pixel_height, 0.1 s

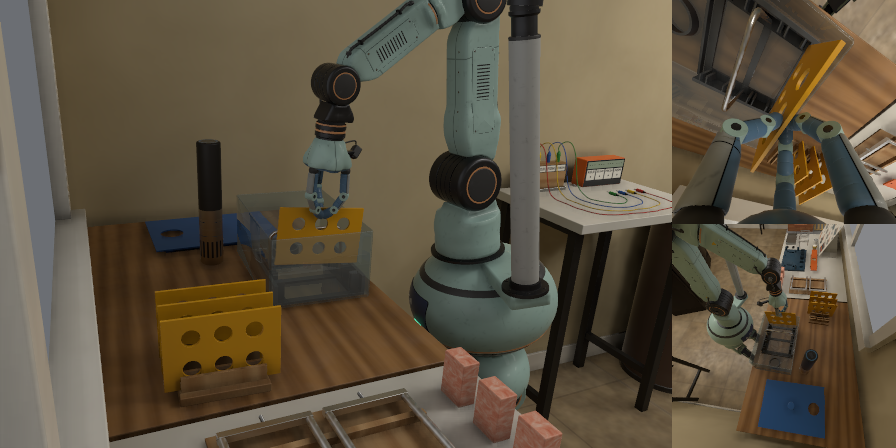R -13 360 1103, -7 100 -3, 36 0 -93, 0, tips 0 -10 146, 5 5 145, -5 5 145. Base. Camera 553, 1 33 94, 100 -4 0

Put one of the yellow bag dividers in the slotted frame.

R321216181500500500539t500529479i469480469m532479466 B500500500
